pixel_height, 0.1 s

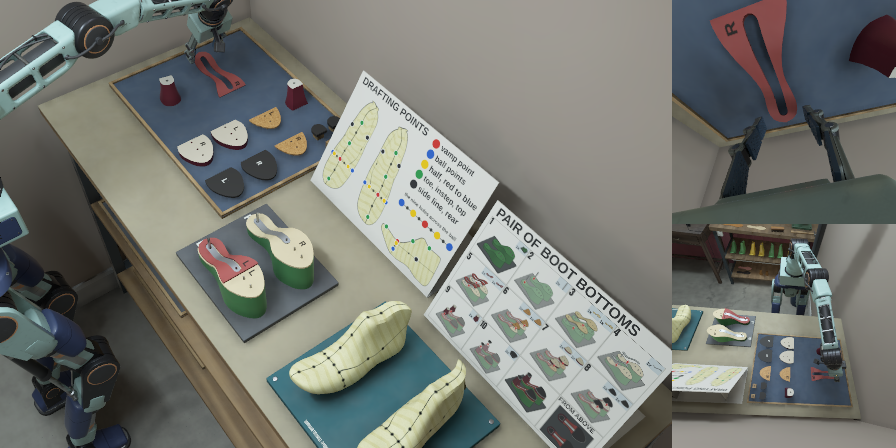R -346 1257 1637, -25 89 39, -80 4 -60, 67. Base. Camera 1323, 1 77 64, 100 -1 0

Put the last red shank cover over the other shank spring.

R204053053
